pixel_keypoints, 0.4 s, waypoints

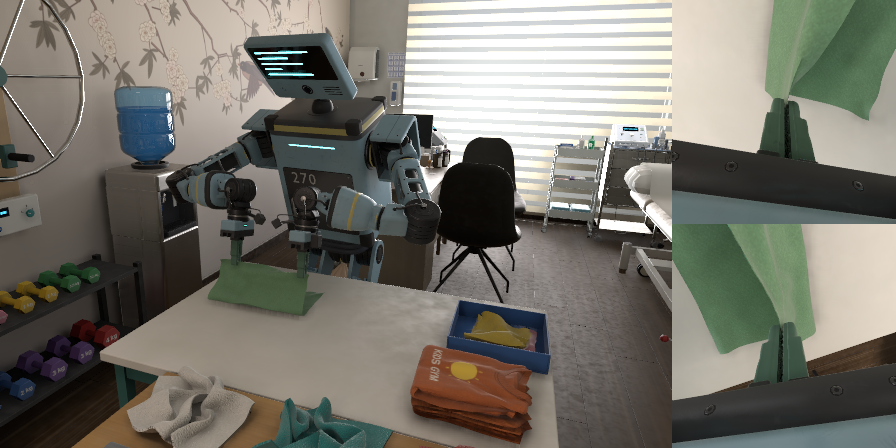R -295 108 1423, -8 99 7, -34 4 -94, 2. L -95 137 1344, -9 99 7, 35 -4 94, 2. Base. Camera 1420, 2 -96 -28

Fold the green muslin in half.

R413503544408561529407561535 L478517548474578538469579533
